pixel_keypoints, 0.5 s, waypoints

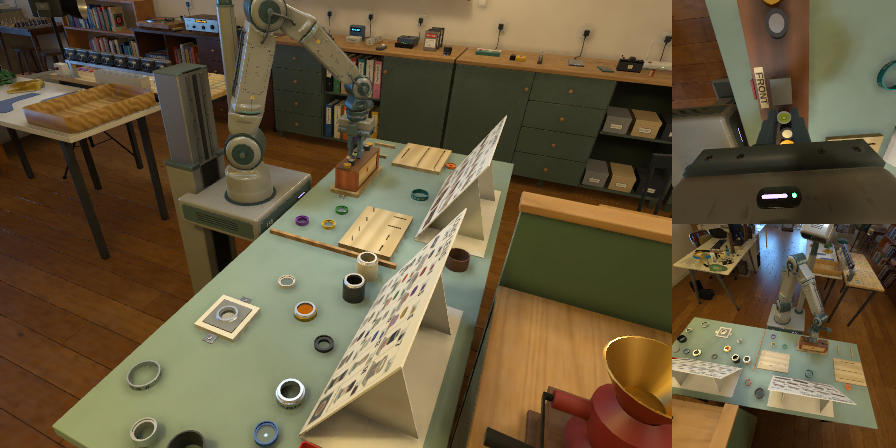R 64 -240 1405, -2 84 55, 91 24 -34, 19. Base. Camera 680, 2 -84 -54

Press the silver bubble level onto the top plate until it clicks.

R519344503516395501520397505 B500500500
